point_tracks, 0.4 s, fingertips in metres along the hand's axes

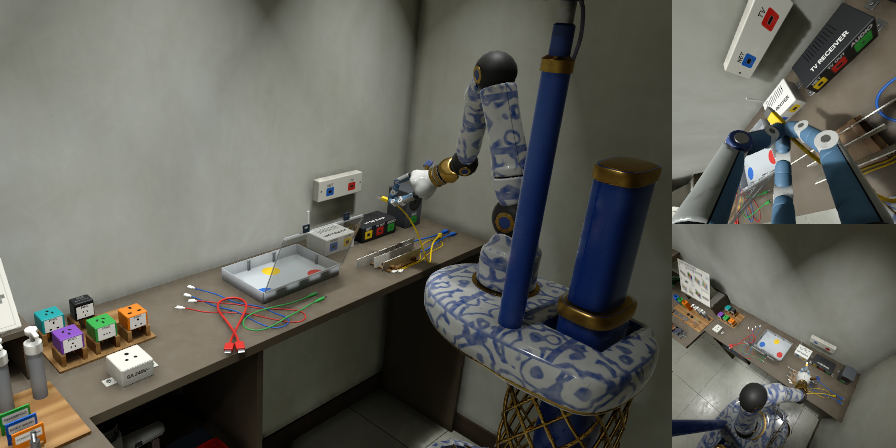R 172 -75 1787, -72 37 59, 46 89 0, 0, tips 0 -6 147, 7 4 148, -8 3 148. Base. Camera 1556, 5 -93 -36
0: (425.0, 181.4, 1.717)
1: (391.0, 194.9, 1.787)
2: (394.1, 200.9, 1.787)
3 thumb: (0.000, -0.006, 0.147)
4 index: (0.007, 0.004, 0.148)
5 middle: (-0.008, 0.003, 0.148)
base: (0.000, 0.000, 0.000)

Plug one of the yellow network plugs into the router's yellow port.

0: (395.5, 209.1, 1.724)
1: (367.5, 220.7, 1.812)
2: (370.2, 226.9, 1.809)
3 thumb: (0.000, 0.000, 0.143)
4 index: (-0.004, -0.002, 0.142)
5 middle: (0.004, -0.003, 0.141)
